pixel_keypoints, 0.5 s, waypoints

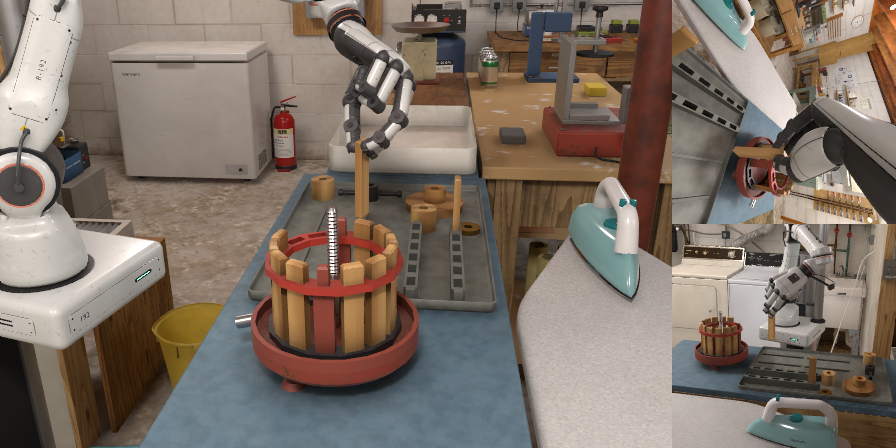R 44 -128 1072, -28 94 -18, 86 16 -48, 7, tips 21 51 177, 34 79 178, 9 80 178, -14 60 80, -31 59 72. Base. Camera 538, -2 -93 -38

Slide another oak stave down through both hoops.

R497252324454369335465373332t501511497i498494498m500494497r500500500l501500500 B500500500
